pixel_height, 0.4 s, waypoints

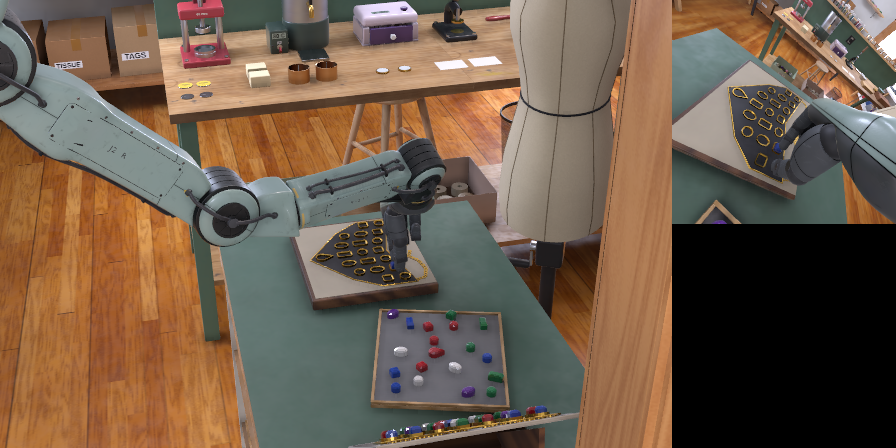R 87 933 1508, 2 100 -9, -11 9 99, 9, tips 20 36 149, 21 75 150, 8 53 89, -13 49 80. Camera 993, -1 49 87, 100 3 0

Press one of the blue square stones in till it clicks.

R402252079500510501501t500500500i500501500m500499500r500500501
